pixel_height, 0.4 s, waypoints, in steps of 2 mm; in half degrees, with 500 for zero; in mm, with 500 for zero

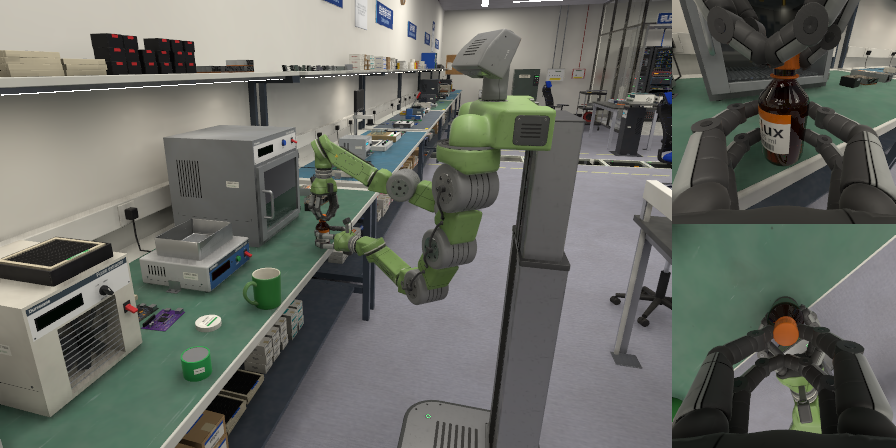R -47 510 1565, 0 100 0, 84 0 54, 20, tips 18 -16 146, 18 20 147, -18 4 142, -18 -5 142. L -50 584 1578, -71 4 70, 70 0 71, 45, tips 18 30 146, 18 -31 146, -18 -31 146, -18 30 146. Camera 1451, 0 33 95, 100 1 0

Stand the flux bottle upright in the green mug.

R320217469500593499485t500529485i500458476m500473482r500526483 L323234433500500500485t500471489i500544480m500544480r500458481
